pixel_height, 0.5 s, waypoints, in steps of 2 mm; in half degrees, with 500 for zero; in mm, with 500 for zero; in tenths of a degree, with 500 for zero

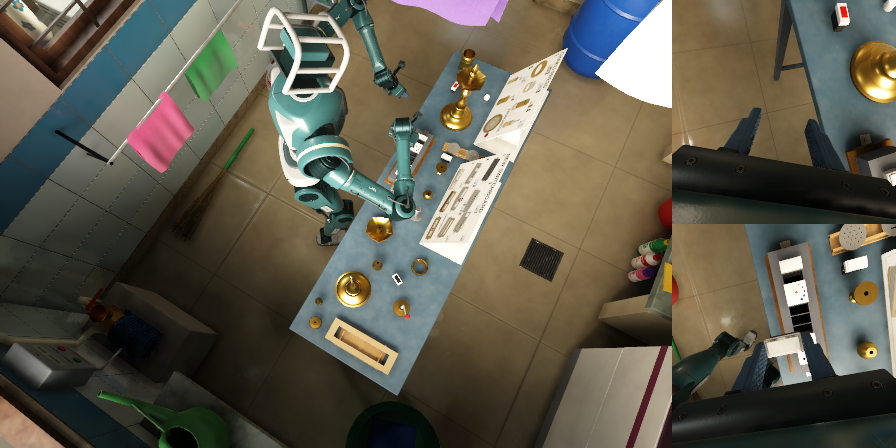R 188 1486 827, 13 96 23, 86 0 -50, 44. L 198 1564 1133, 44 85 30, 57 0 -82, 56. Base. Camera 2437, -6 95 31, 100 6 0

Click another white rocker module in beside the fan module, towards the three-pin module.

R413147433501501499494 L401090436500500500500 B500500500
